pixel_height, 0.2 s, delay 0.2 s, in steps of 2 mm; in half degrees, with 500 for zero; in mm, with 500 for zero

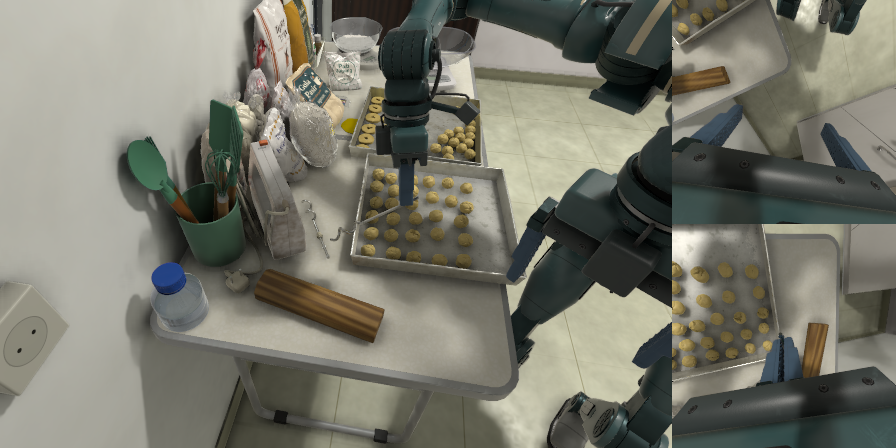R 118 428 467, 10 96 -27, -5 -27 -96, 4. L 228 314 195, 0 100 0, 69 0 -73, 110. Camera 1323, 1 73 69, 100 -1 0

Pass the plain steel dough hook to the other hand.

R406198447488479527496 L578306505
